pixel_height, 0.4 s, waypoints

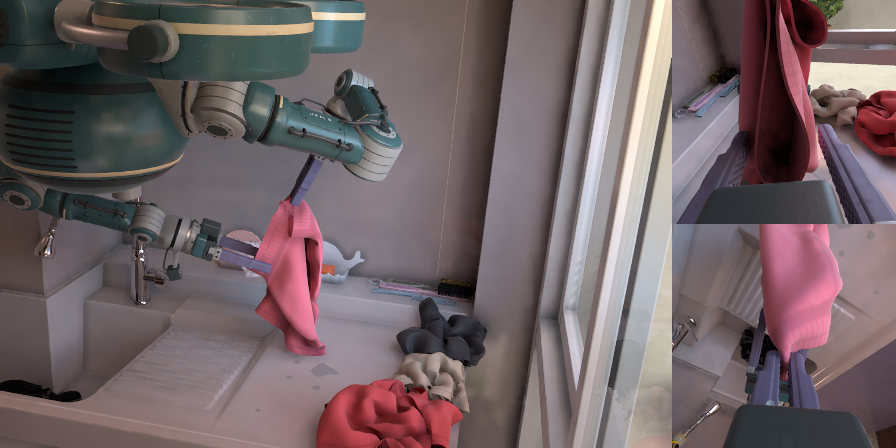R -51 400 1367, -42 91 -2, 25 9 -96, 7. L -107 528 1360, 94 31 12, 13 0 -99, 58. Camera 734, 2 31 95, 100 -6 0

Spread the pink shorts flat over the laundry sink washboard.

R295196334500500500493 L263260205500500500456
